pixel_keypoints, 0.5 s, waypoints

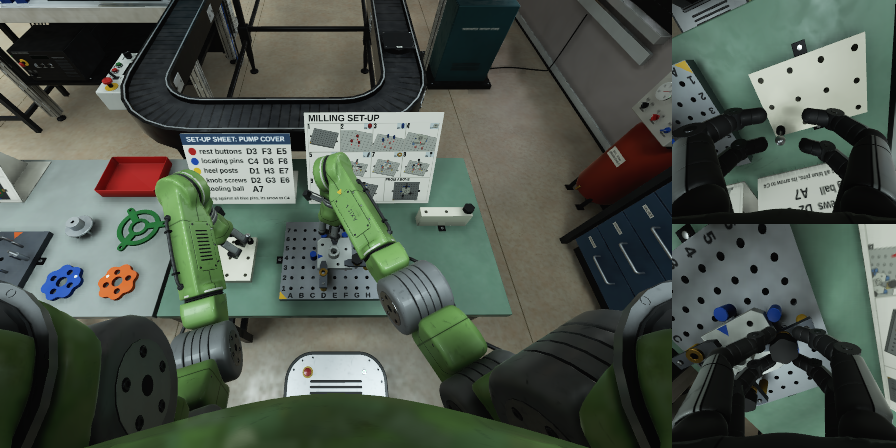R -4 13 827, 0 50 86, 41 -79 46, 17, tips 19 -16 147, 18 17 147, -18 17 147, -18 -18 147. L -301 63 764, 0 50 87, -94 -29 17, 34, tips 19 25 131, 18 -25 130, -18 -26 131, -18 25 131. Base. Head 0 60. Camera 814, 0 -50 -87

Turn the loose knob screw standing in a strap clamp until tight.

R497472500496511503499500497t500508499i500490499m500491499r500509499 L374501500384529499399536501t500500500i500500500m500500500r500500500 B500500500 E500500
